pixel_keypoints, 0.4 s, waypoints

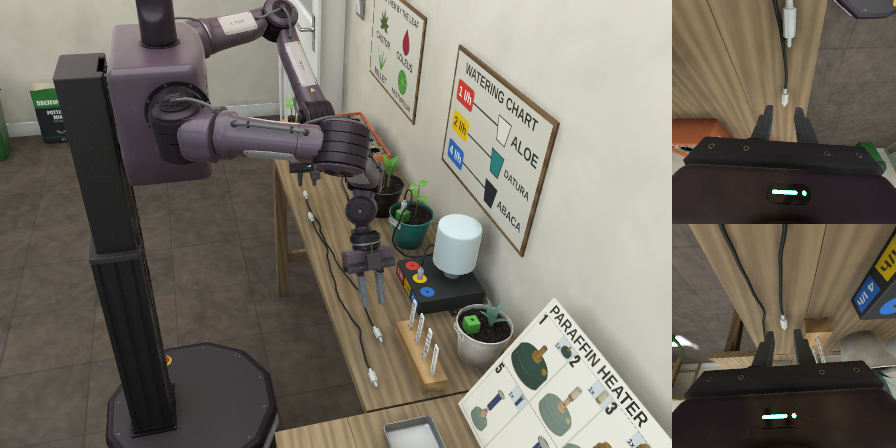R 85 173 1359, 13 99 10, 95 -15 26, 27. L -85 -126 1764, -9 52 85, -99 5 -13, 30. Base. Camera 1000, 3 -81 -58

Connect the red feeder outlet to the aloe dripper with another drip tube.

R533576505530656505550649505 L468418530461453530478454527
